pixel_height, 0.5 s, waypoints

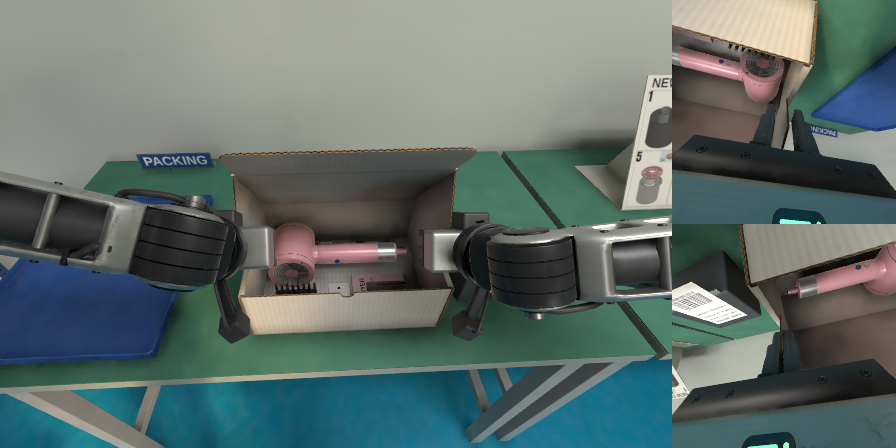R 159 349 328, -3 64 77, -100 -1 -3, 3. L -132 352 308, -3 76 65, -100 1 -6, 24. Base. Head -4 44. Camera 510, 0 69 72, 100 0 0

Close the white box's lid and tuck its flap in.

R439239159499500500501 L231248214461520514506 B500500500
